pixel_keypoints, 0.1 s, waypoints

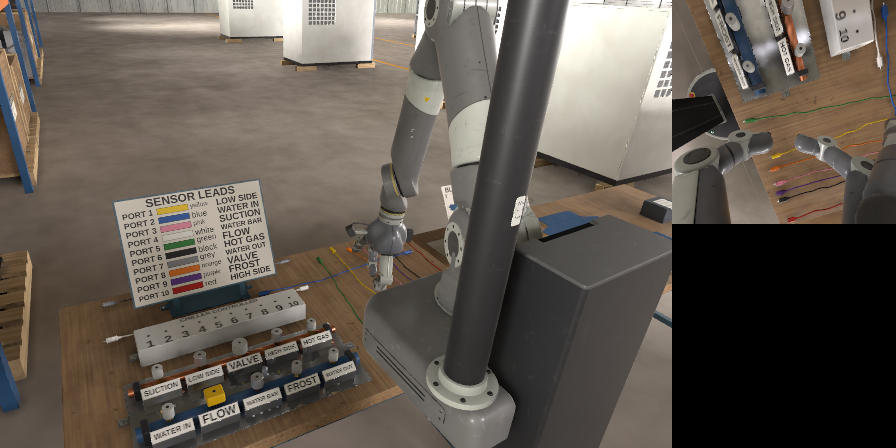R 98 141 1218, -17 87 46, -13 -48 87, 25, tips 0 -26 158, 30 125 156, 0 23 160, -30 125 157. Base. Camera 898, 3 -89 -45

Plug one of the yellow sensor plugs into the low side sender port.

R545529503544594509542582503t500500500i500499500m500500500r500500500 B500500500
